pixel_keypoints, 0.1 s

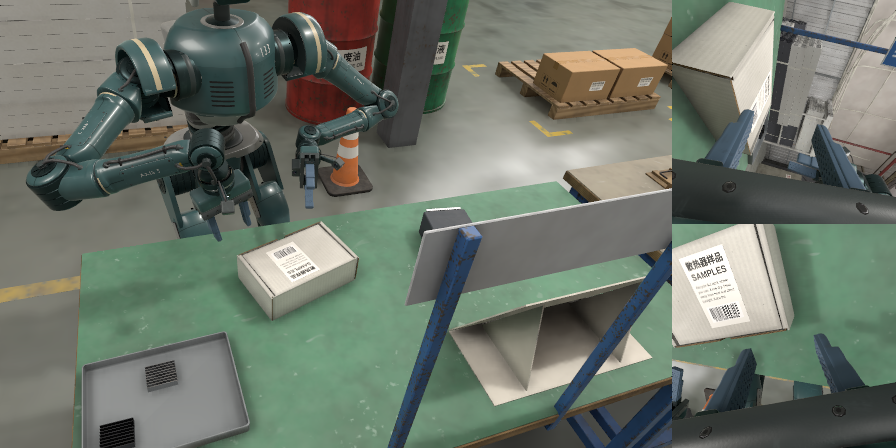R -222 6 1063, 6 69 72, -81 46 -36, 60. L -65 -73 1241, 6 77 -63, 8 -64 -77, 60. Base. Camera 1679, 9 -76 -65

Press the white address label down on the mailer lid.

R384441500413490500380516500 L472405500 B500500500
